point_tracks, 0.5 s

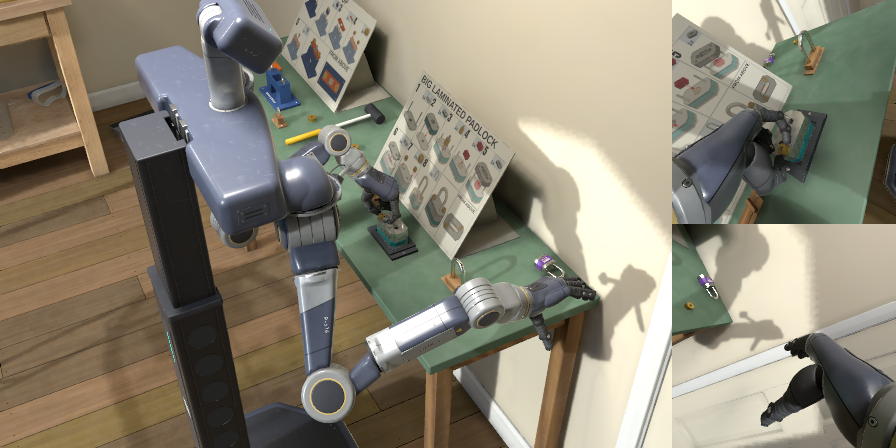R 430 179 1562, 61 64 47, 57 -77 29, 96, tips 15 -12 123, 21 106 124, 4 106 125, -13 107 122, -28 104 102. L 113 -13 2017, 5 76 65, -97 -13 23, 2, tips 6 -35 106, 28 -58 108, 6 -44 69, -10 -42 62, -22 -40 56. Base. Camera 1346, -5 -76 -64
0: (531.1, 279.5, 1.505)
1: (547.4, 342.7, 1.545)
2: (577.9, 293.6, 1.579)
3: (0.015, -0.012, 0.123)
4: (0.021, 0.106, 0.124)
5: (0.004, 0.106, 0.125)
6: (-0.013, 0.107, 0.122)
7: (-0.028, 0.104, 0.102)
10: (380.6, 178.7, 1.939)
11: (376.9, 217.2, 2.019)
12: (385.7, 218.3, 2.014)
13: (0.006, -0.035, 0.106)
14: (0.028, -0.058, 0.108)
15: (0.006, -0.044, 0.069)
16: (-0.010, -0.042, 0.062)
17: (-0.022, -0.040, 0.056)
base: (0.000, 0.000, 0.000)

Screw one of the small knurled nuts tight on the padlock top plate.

0: (531.0, 279.5, 1.505)
1: (547.4, 342.7, 1.545)
2: (577.9, 293.6, 1.578)
10: (380.6, 178.8, 1.939)
11: (376.4, 217.2, 2.020)
12: (386.2, 218.5, 2.014)
13: (0.019, -0.034, 0.105)
14: (0.018, -0.060, 0.107)
15: (0.006, -0.045, 0.068)
17: (-0.021, -0.041, 0.055)
